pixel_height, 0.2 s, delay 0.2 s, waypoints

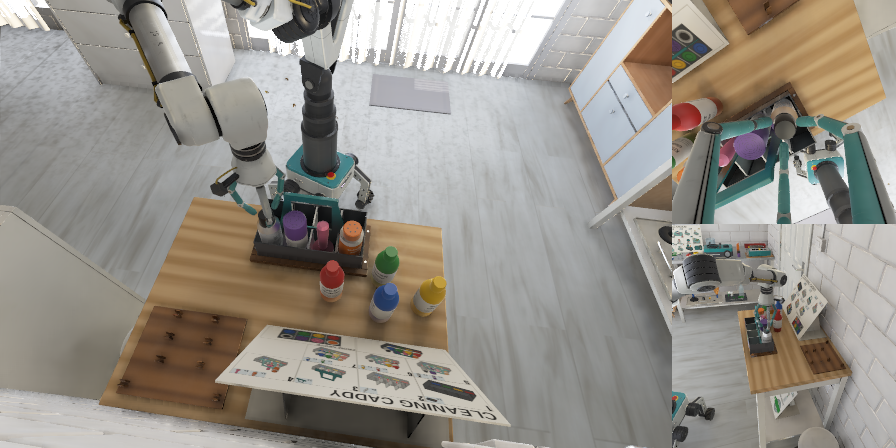R -143 615 417, -2 100 2, -38 -2 93, 42, tips 0 -27 199, 24 14 199, -24 14 199. Base. Camera 782, 3 84 54, 100 -3 0

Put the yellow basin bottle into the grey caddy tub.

R270206206500500500499t500500500i499499500m500501500 B500500500
